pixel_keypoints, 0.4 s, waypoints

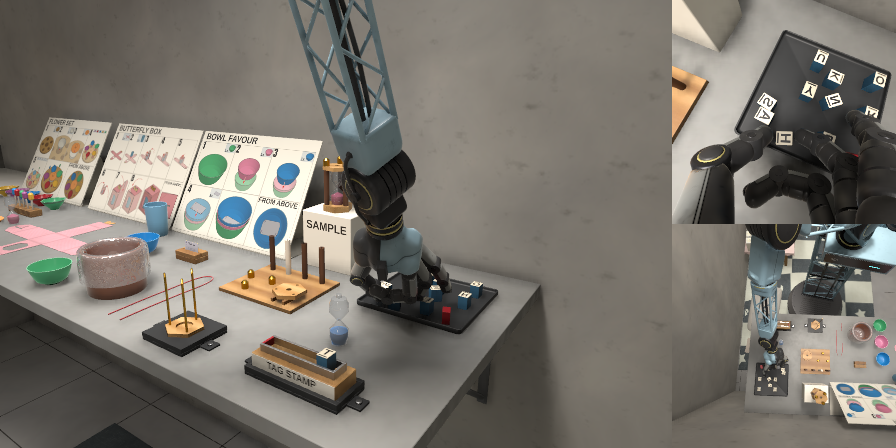R 107 128 928, 16 70 70, 96 4 -27, 29, tips 0 -27 176, 30 91 178, 0 25 178, -30 -25 119. Base. Camera 423, -1 -96 -29

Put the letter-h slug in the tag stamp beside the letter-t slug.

R551538497543601498572605497t500500500m500501500r500500500
